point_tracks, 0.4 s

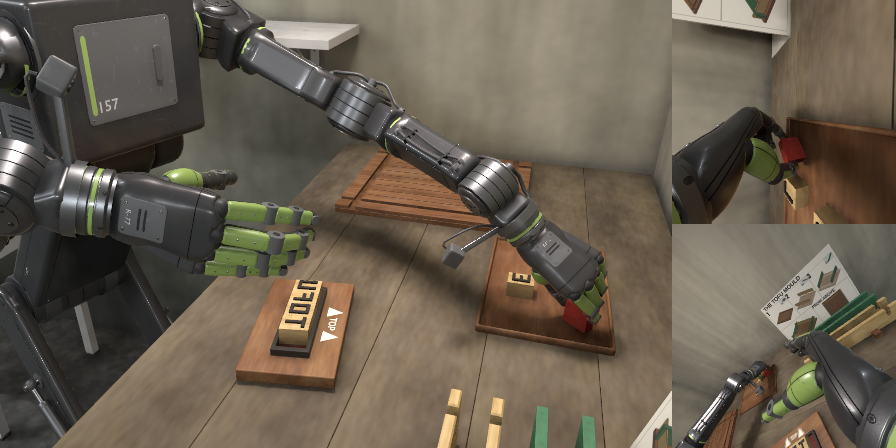R -70 -23 596, 67 -11 74, 71 40 -58, 96, tips 15 -12 123, 21 106 124, 4 106 125, -13 107 122, -28 104 102. L 347 121 889, 50 61 61, -48 -39 78, 22, tips 15 -21 124, 15 -72 125, 6 -44 73, -10 -40 66, -22 -39 59. Base. Camera 538, 0 -90 -44
0: (152.8, 210.7, 0.508)
1: (226.5, 177.3, 0.630)
2: (303.6, 223.1, 0.563)
3: (0.015, -0.012, 0.123)
4: (0.021, 0.106, 0.124)
5: (0.004, 0.106, 0.125)
6: (-0.013, 0.107, 0.122)
7: (-0.028, 0.104, 0.102)
10: (552.6, 259.6, 0.815)
11: (565.4, 299.9, 0.905)
12: (588.4, 314.6, 0.872)
13: (0.015, -0.021, 0.124)
14: (0.015, -0.072, 0.125)
15: (0.006, -0.044, 0.073)
16: (-0.010, -0.040, 0.066)
17: (-0.022, -0.039, 0.059)
base: (0.000, 0.000, 0.000)

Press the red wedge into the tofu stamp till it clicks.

0: (152.6, 210.7, 0.508)
1: (226.5, 177.3, 0.630)
2: (303.5, 223.1, 0.563)
10: (553.1, 257.3, 0.813)
11: (570.3, 300.8, 0.897)
12: (584.3, 309.7, 0.877)
13: (0.017, -0.042, 0.119)
14: (0.017, -0.052, 0.120)
15: (0.007, -0.044, 0.068)
16: (-0.010, -0.040, 0.060)
17: (-0.020, -0.040, 0.055)
